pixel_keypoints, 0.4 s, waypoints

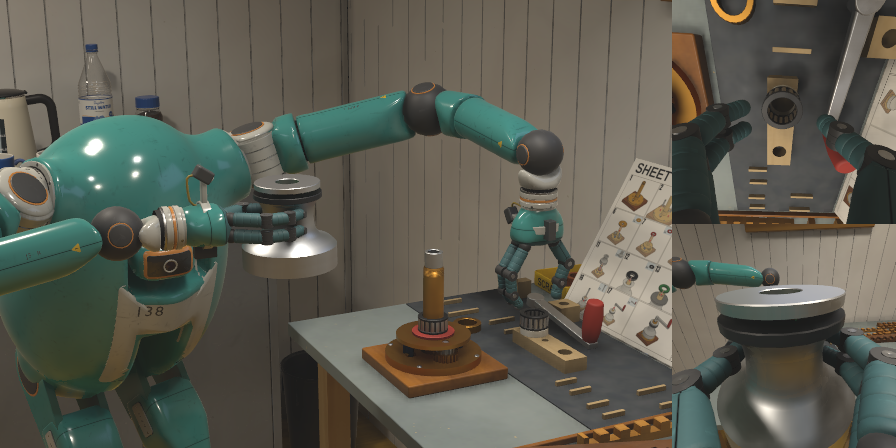R -70 -11 1471, 94 -10 33, 35 23 -91, 64, tips 0 -41 145, 12 40 146, -12 40 146. L 324 113 1712, 2 96 28, 92 -13 37, 62, tips 0 40 146, 12 -39 146, -12 -39 147. Base. Camera 659, -2 -96 -26

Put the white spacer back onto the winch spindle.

R366498500442477495457494505t500536490i500471493m500471493 L698544507718642508673655507t500501500i500500500m500500500 B500500500
